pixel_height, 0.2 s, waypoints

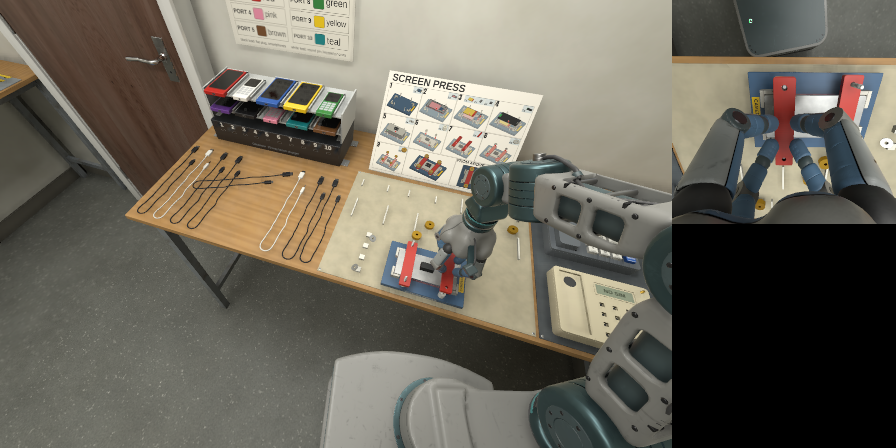R 273 617 346, -1 100 -1, -45 0 89, 27, tips 0 -22 158, 24 0 158, 0 23 158, -23 0 158. Base. Camera 690, 0 80 60, 100 0 0

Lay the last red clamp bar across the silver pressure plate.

R449264065500500500486t500514493i481500491m500480490r519500490 B500500500
